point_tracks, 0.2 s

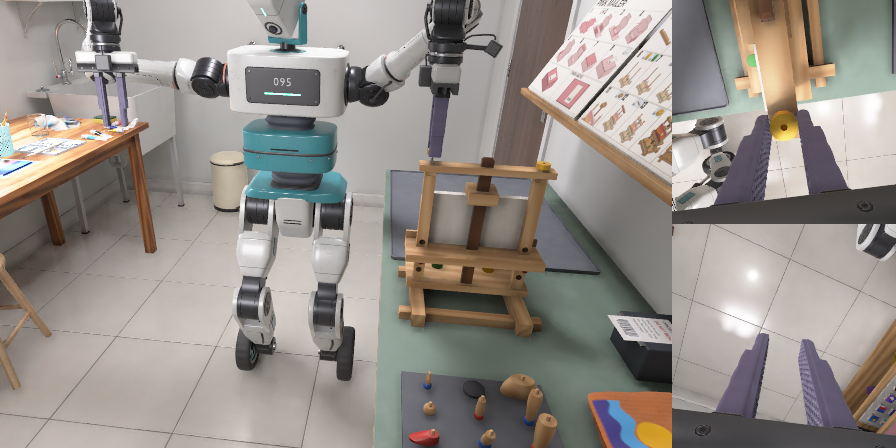R -555 -258 1183, -1 95 31, 99 -4 15, 30. L 199 -153 948, -2 90 44, -12 44 -89, 26. Base. Camera 1379, 3 -90 -44
0: (108.3, 70.5, 1.145)
1: (104.2, 120.6, 1.179)
2: (125.4, 120.5, 1.186)
10: (441.0, 86.5, 0.895)
11: (434.6, 150.8, 0.927)
12: (432.9, 144.1, 0.968)
base: (0.000, 0.000, 0.000)

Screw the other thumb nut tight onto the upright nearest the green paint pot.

10: (441.0, 86.9, 0.896)
11: (434.1, 149.2, 0.940)
12: (433.4, 146.3, 0.958)
